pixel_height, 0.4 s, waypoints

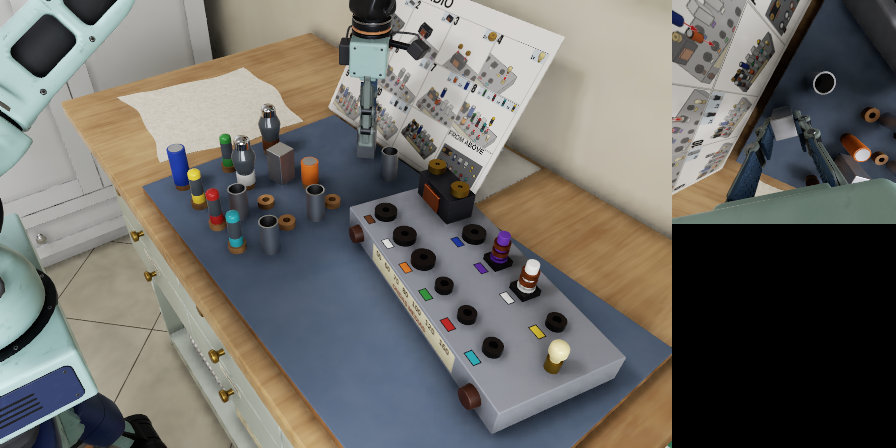R 57 528 869, 0 100 0, -14 0 -99, 33. Base. Camera 600, 0 66 75, 100 0 0

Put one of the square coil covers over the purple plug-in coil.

R367124081500500500467
